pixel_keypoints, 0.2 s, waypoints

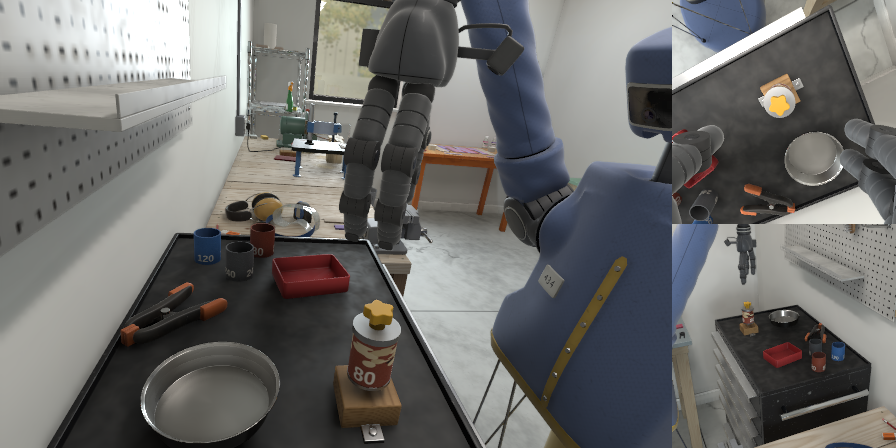R 56 -23 387, -11 93 36, -36 30 -88, 109, tips 0 -67 177, 15 65 178, -15 65 178. Camera 385, 10 -93 -36

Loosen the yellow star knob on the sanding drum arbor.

R573310526564471501540517552t500515500i500489500m500489500
